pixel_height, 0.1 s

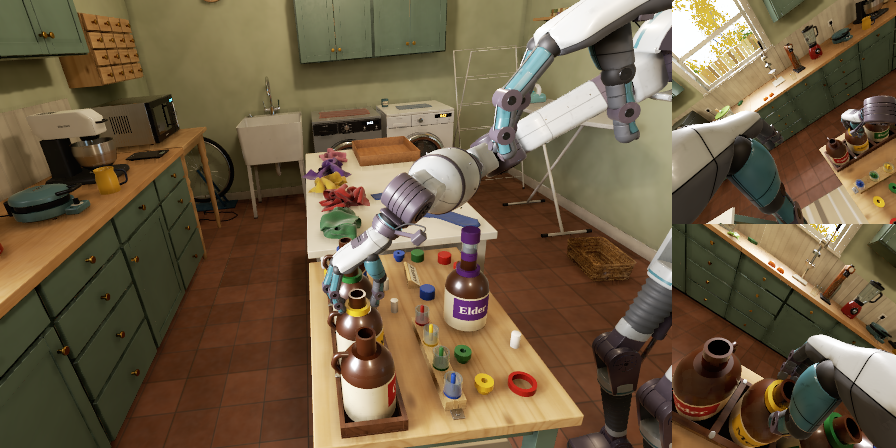R 5 518 706, -1 100 0, -100 -1 -6, 51, tips 22 20 153, 34 92 155, 9 91 155. L 250 114 442, 0 100 0, 100 0 6, 119, tips 22 14 152, 30 -130 154, 6 -130 154. Camera 664, -3 42 91, 100 8 0

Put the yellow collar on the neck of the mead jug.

R356294163500500500506t500496500i500506500m500506500 L564133550
